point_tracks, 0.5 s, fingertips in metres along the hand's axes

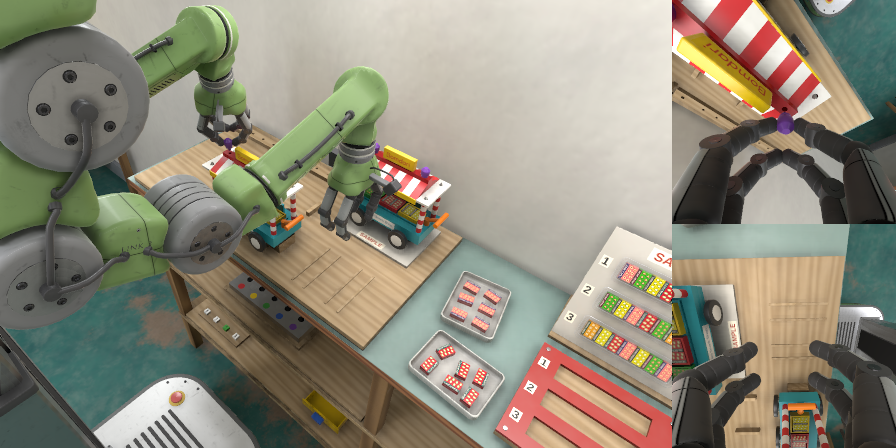R 26 -8 828, -5 72 69, -64 51 -57, 51, tips 19 -33 146, 18 33 147, -18 34 147, -18 -33 147. L -222 -187 915, -9 43 90, -99 3 -11, 13, tips 18 15 146, 18 -13 146, -18 -7 146, -18 5 146. Base. Camera 732, 4 -72 -69
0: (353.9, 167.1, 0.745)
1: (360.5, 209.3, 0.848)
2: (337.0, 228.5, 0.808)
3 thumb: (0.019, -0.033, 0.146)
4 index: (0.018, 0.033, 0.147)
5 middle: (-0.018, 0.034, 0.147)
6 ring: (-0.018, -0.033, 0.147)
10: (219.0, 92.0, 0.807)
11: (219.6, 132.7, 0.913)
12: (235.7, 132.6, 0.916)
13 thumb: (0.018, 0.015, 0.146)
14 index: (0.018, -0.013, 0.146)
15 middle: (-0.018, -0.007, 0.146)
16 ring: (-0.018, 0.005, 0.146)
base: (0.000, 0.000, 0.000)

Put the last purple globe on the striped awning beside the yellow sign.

0: (354.1, 167.1, 0.745)
1: (360.6, 209.4, 0.849)
2: (337.2, 228.5, 0.808)
5 middle: (-0.018, 0.033, 0.147)
10: (220.3, 98.3, 0.814)
11: (223.8, 137.7, 0.921)
12: (233.6, 137.6, 0.923)
13 thumb: (0.018, 0.008, 0.144)
14 index: (0.018, -0.003, 0.141)
15 middle: (-0.018, 0.004, 0.141)
16 ring: (-0.018, -0.006, 0.141)
